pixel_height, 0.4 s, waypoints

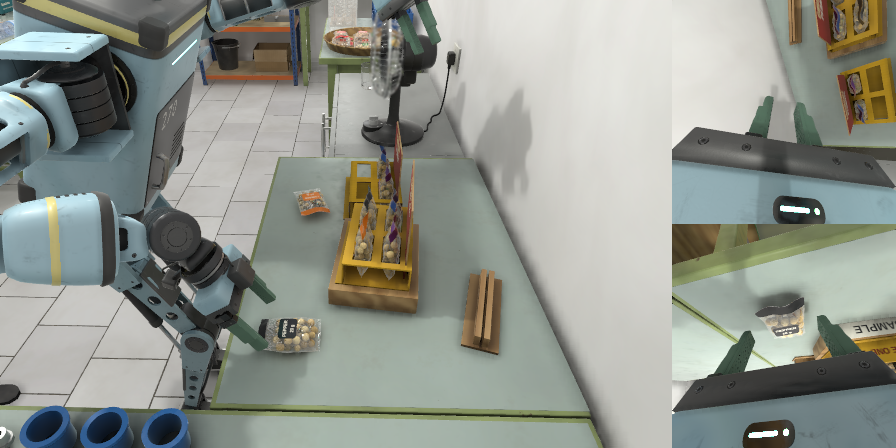R -121 551 479, 54 84 -1, 1 0 100, 88. L 165 221 855, 43 80 -42, -63 60 50, 30. Base. Camera 605, 0 60 80, 100 1 0

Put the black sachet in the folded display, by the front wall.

R276329023500501500500 L425042384 B500500500
